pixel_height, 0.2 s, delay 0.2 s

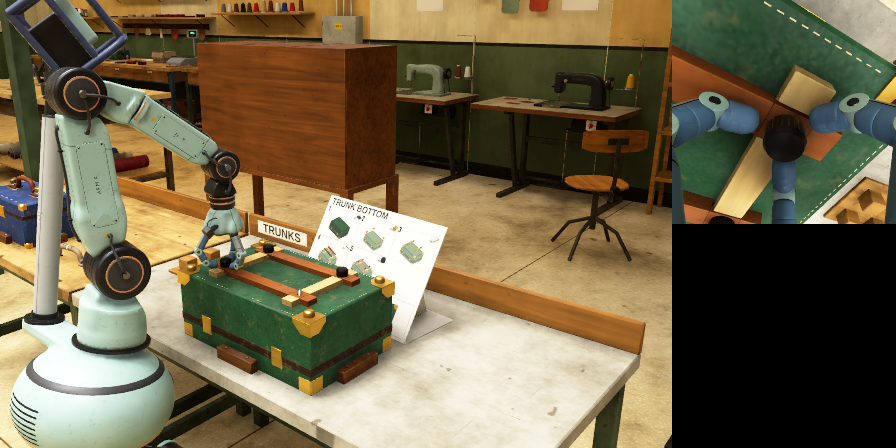R -271 589 1501, 0 100 -1, -73 0 69, 39, tips 0 -27 133, 24 13 133, -24 14 133. Base. Camera 774, 0 31 95, 100 1 0

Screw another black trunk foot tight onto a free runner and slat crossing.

R225265186500397501500t500500500i500500500m500500500 B500500500
